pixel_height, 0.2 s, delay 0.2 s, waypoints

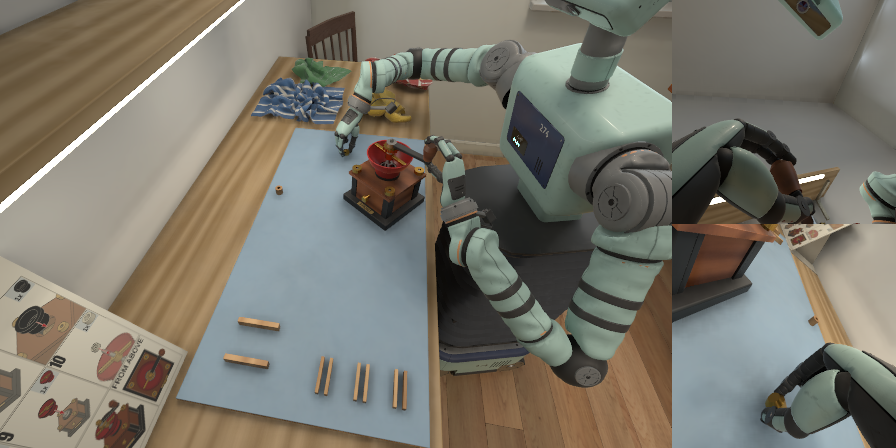R 31 562 760, 1 100 0, -76 1 -65, 6, tips 13 26 104, 13 52 105, 6 37 53. L 188 392 527, -39 8 92, 7 100 -6, 34, tips 13 -13 104, 20 -58 105, 5 -63 106. Camera 594, 0 76 66, 100 0 0

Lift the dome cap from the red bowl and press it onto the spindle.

R345150032462501468494t501512496i502490496m500500501 L430152202500500501485t501487499i500505499m501506499
